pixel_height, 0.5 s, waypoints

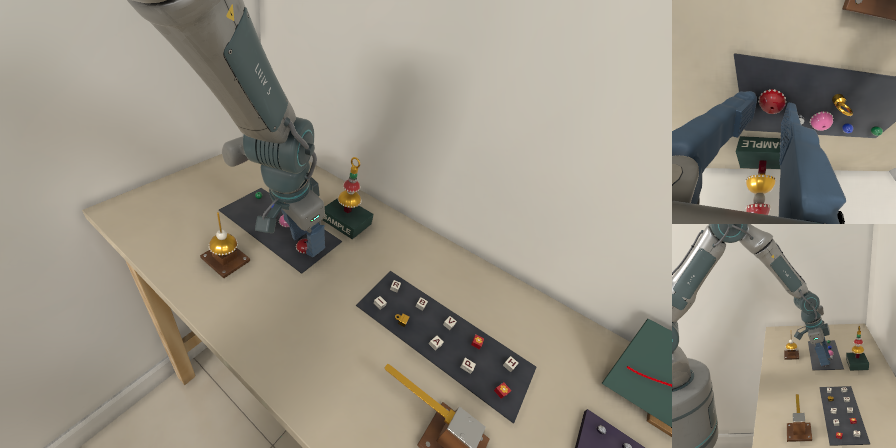R -20 475 497, 13 95 28, -67 -12 73, 35. Camera 503, 7 66 74, 99 -10 0

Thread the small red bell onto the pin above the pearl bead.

R301235019501500500491
